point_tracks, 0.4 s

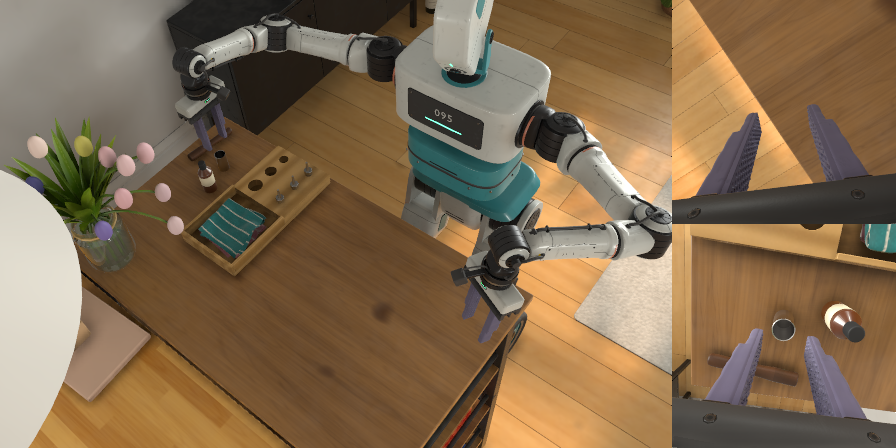R -322 -226 1818, 9 59 80, -63 66 -42, 45. L 291 209 1418, -7 65 75, -43 -70 57, 51. Base. Camera 2344, -9 -60 -80
0: (202.6, 104.8, 1.722)
1: (222.3, 130.5, 1.832)
2: (205.0, 145.5, 1.805)
10: (489.4, 290.3, 1.327)
11: (466.4, 310.5, 1.438)
12: (485.1, 337.5, 1.398)
base: (0.000, 0.000, 0.000)

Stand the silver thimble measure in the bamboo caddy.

0: (205.5, 115.3, 1.753)
1: (224.7, 139.9, 1.863)
2: (207.7, 154.7, 1.836)
10: (489.4, 290.2, 1.327)
11: (466.4, 310.5, 1.438)
12: (485.1, 337.4, 1.398)
